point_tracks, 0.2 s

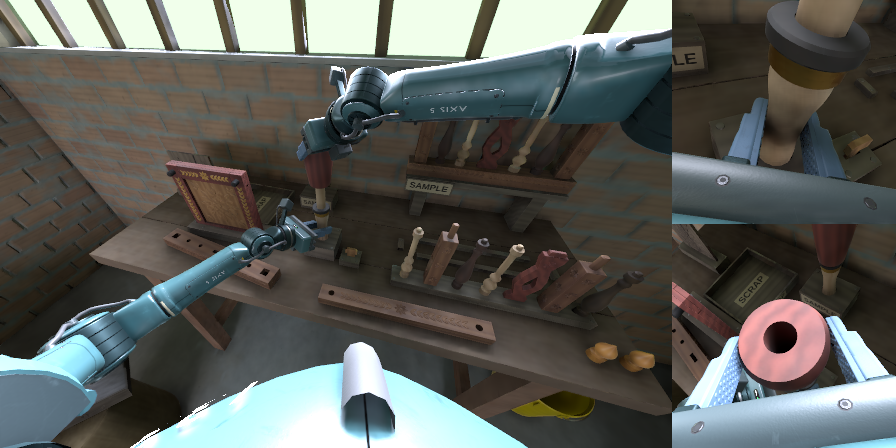R -41 -165 506, -40 4 92, 86 -33 39, 71. L -37 9 666, 70 -17 70, 67 49 -55, 29. Base. Camera 538, 0 -74 -67
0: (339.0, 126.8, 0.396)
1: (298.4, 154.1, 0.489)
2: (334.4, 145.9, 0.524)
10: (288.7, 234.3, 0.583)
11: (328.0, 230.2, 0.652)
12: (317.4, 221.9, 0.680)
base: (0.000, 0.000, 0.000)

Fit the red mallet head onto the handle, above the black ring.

0: (344.8, 134.0, 0.416)
1: (302.6, 163.4, 0.499)
2: (330.6, 153.4, 0.539)
10: (288.4, 234.1, 0.583)
11: (324.6, 227.5, 0.661)
12: (320.2, 224.0, 0.672)
